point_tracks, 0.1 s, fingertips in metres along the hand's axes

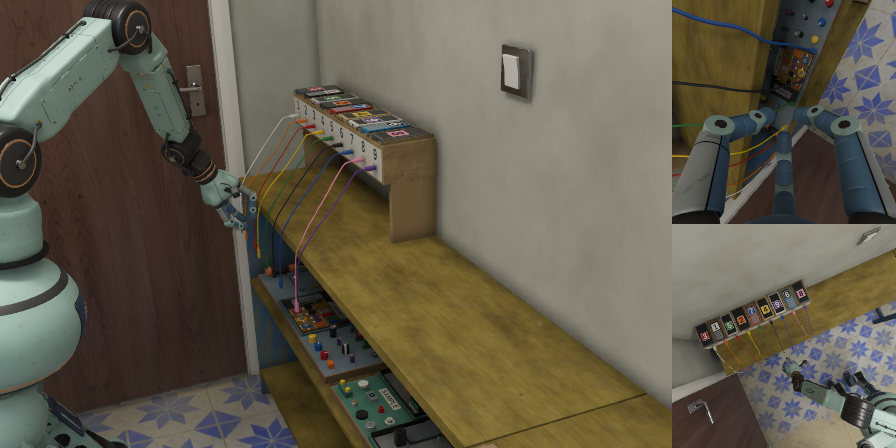R -223 -13 1880, 52 66 54, -83 54 14, 24, tips 0 -20 146, 17 10 147, -17 10 146. Base. Camera 1460, -5 -93 -37
0: (215.3, 184.2, 1.816)
1: (252.0, 213.0, 1.877)
2: (237.4, 222.6, 1.883)
3 thumb: (0.000, -0.020, 0.146)
4 index: (0.017, 0.010, 0.147)
5 middle: (-0.017, 0.010, 0.146)
base: (0.000, 0.000, 0.000)

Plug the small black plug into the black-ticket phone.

0: (215.9, 184.6, 1.819)
1: (252.3, 214.8, 1.876)
2: (237.5, 222.8, 1.888)
4 index: (0.018, 0.010, 0.147)
5 middle: (-0.018, 0.010, 0.146)
